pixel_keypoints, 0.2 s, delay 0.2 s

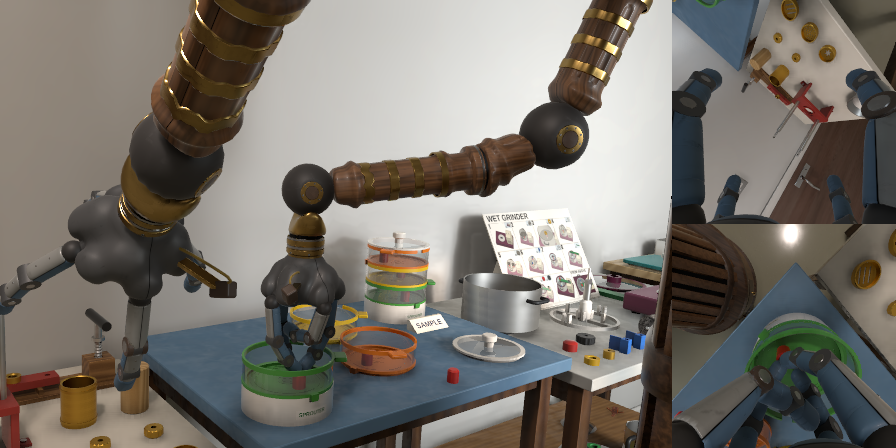R -59 225 1076, -6 99 16, -60 -16 79, 0, tips 0 34 122, 8 -1 176, 0 27 179, -7 -1 176. L -275 81 796, -47 51 72, 33 86 -39, 195, tips 0 110 179, 110 0 179, 0 -110 179, -110 0 179. Base. Camera 480, 5 -99 -16

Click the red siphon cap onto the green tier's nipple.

R467616502466726502460720502t500500500i490502495m500499500r514504493 L296526500 B500500500
